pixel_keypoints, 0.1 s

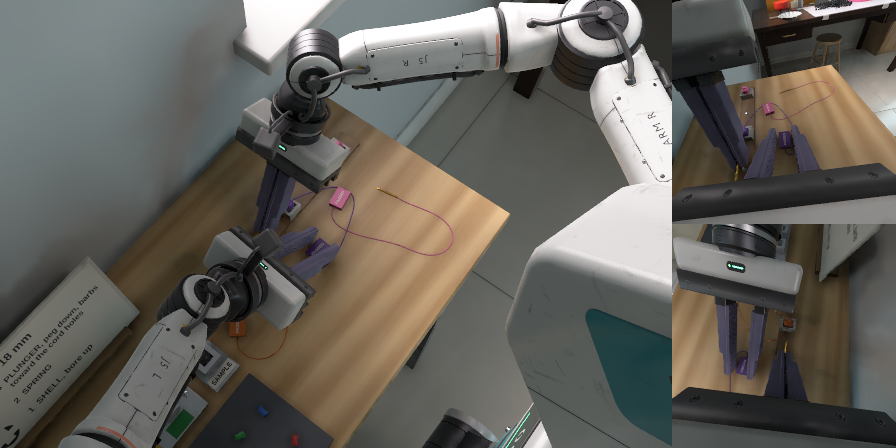R -95 1 967, -27 69 67, -80 -55 24, 2. L -23 29 969, 49 -24 84, 75 60 -26, 28. Base. Camera 907, 2 -43 -90

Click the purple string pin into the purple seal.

R450400500435504501424494500 L432569501487537505476524497 B500500500
